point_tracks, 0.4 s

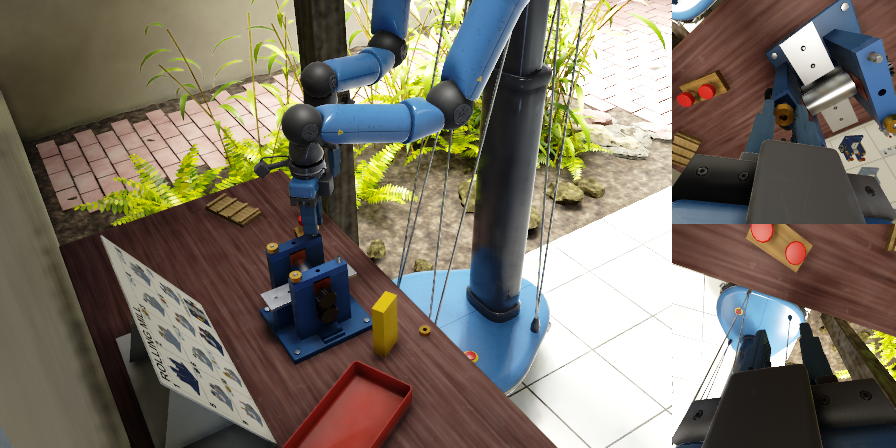R -22 -130 1544, 7 80 60, -85 -26 45, 35. L -47 -1 1329, 7 80 59, -24 59 -77, 23. Base. Camera 1778, -7 -80 -60
0: (321.5, 121.6, 1.472)
1: (335.6, 170.0, 1.531)
2: (315.8, 164.7, 1.556)
10: (306.4, 171.9, 1.258)
11: (308.9, 228.9, 1.313)
12: (314.7, 216.4, 1.346)
base: (0.000, 0.000, 0.000)

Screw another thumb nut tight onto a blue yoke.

0: (321.4, 121.7, 1.472)
1: (335.5, 170.1, 1.531)
2: (315.7, 164.8, 1.556)
10: (307.2, 176.1, 1.264)
11: (310.1, 231.7, 1.321)
12: (315.1, 220.9, 1.350)
